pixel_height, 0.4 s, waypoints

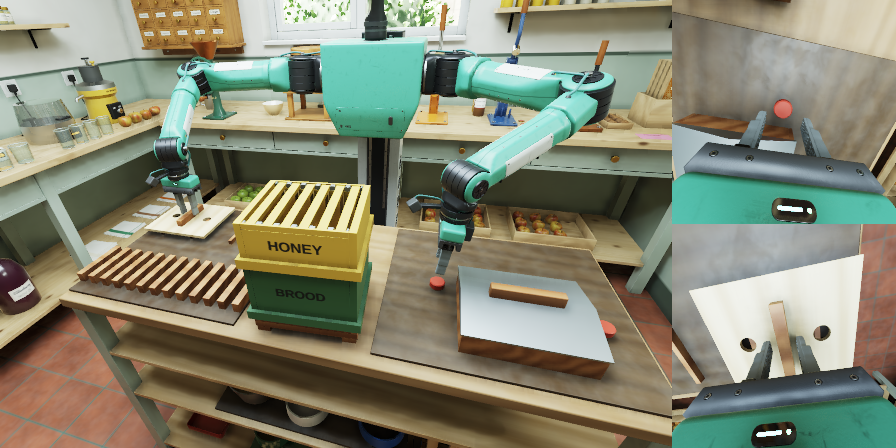R -510 528 975, 0 100 0, -96 0 27, 36. L 229 495 624, -10 100 3, 27 0 96, 52. Camera 587, -2 52 85, 100 4 0

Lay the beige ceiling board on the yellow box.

R189212047500499500500 L440260092500499500500
